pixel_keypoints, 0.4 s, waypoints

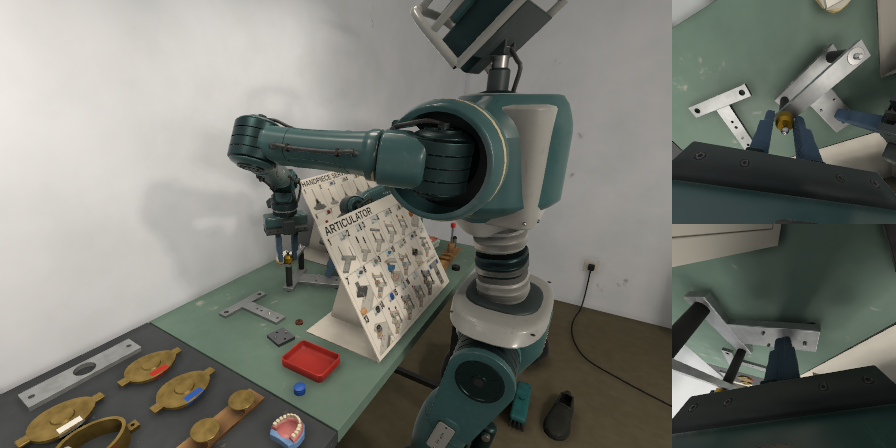R -21 142 1075, -33 93 -13, 94 33 -4, 0. L -132 88 1014, 1 95 31, 94 -11 31, 27. Base. Camera 510, -1 -95 -32

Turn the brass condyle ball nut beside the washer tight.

R505518502489574503495577503 L449484501454546497447547506 B500500500
